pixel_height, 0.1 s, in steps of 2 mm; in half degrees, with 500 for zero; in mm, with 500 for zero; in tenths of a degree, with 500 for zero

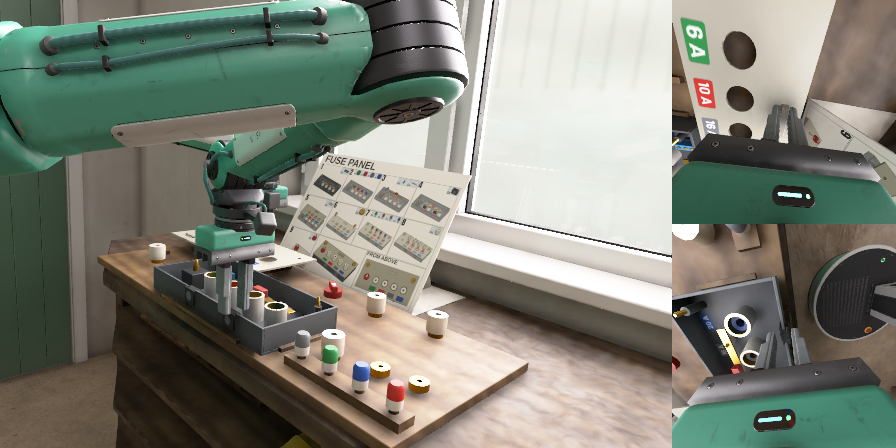R -133 292 733, 0 100 0, -71 0 -70, 22. L -153 298 1164, 0 100 0, 72 0 70, 12. Base. Camera 1145, 2 21 98, 100 -8 0

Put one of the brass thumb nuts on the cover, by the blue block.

R241294435500491500500 L261223443500500500488 B500500500
